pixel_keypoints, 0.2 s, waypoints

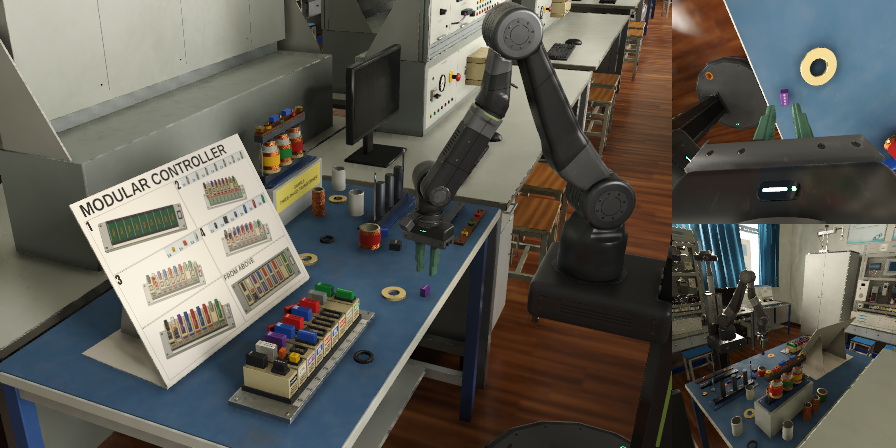R 215 105 1742, 1 91 41, -80 -24 55, 24. Base. Camera 886, -1 -91 -41

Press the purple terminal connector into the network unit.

R590516510 B500500500
